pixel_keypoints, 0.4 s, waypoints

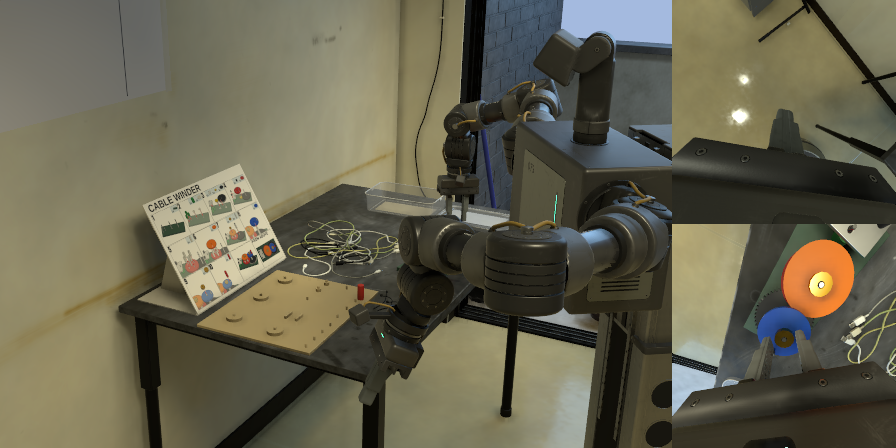R 346 -21 2414, 0 94 34, -99 5 -13, 32. L 51 276 1354, -42 87 26, -12 -34 93, 0. Base. Camera 925, 0 -94 -34

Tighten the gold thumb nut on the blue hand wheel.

R621428500622484508615491493 L563661500 B500500500
